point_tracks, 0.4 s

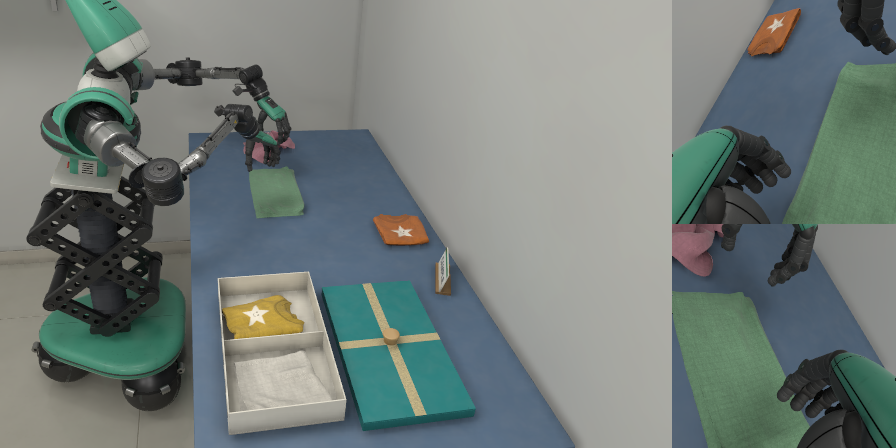R -243 -189 1879, -10 87 49, 62 -33 71, 58, tips 15 10 125, 21 83 125, 4 83 125, -13 84 121, -27 86 109. L -226 -298 2063, -12 84 53, -88 -34 33, 58, tips 15 -10 124, 21 -83 126, 4 -83 125, -13 -84 122, -27 -86 109. Base. Camera 990, 7 -85 -52
0: (259.0, 127.2, 1.820)
1: (248.7, 166.4, 1.851)
2: (266.5, 159.9, 1.907)
3: (0.015, 0.010, 0.125)
4: (0.021, 0.083, 0.125)
5: (0.004, 0.083, 0.125)
6: (-0.013, 0.084, 0.121)
7: (-0.027, 0.086, 0.109)
10: (272.2, 104.1, 1.999)
11: (260.3, 133.5, 2.076)
12: (279.4, 140.1, 2.050)
13: (0.015, -0.010, 0.124)
14: (0.021, -0.083, 0.126)
15: (0.004, -0.083, 0.125)
16: (-0.013, -0.084, 0.122)
17: (-0.027, -0.086, 0.109)
base: (0.000, 0.000, 0.000)

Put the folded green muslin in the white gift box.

0: (257.2, 127.7, 1.845)
1: (250.7, 167.4, 1.874)
2: (263.1, 158.7, 1.937)
7: (-0.028, 0.086, 0.109)
10: (277.9, 109.4, 1.989)
11: (268.4, 138.4, 2.073)
12: (284.2, 146.2, 2.032)
14: (0.021, -0.084, 0.126)
15: (0.004, -0.084, 0.125)
16: (-0.012, -0.084, 0.122)
